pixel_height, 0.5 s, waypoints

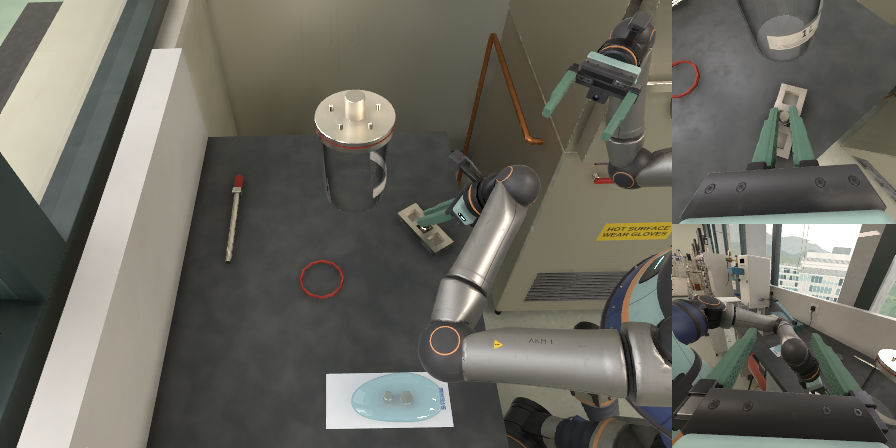R 351 553 618, -59 7 -80, -81 0 59, 80. L 155 820 646, -50 79 36, 58 0 81, 15. Camera 864, -2 79 61, 100 3 0

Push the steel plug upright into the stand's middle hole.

L425220033500500500485
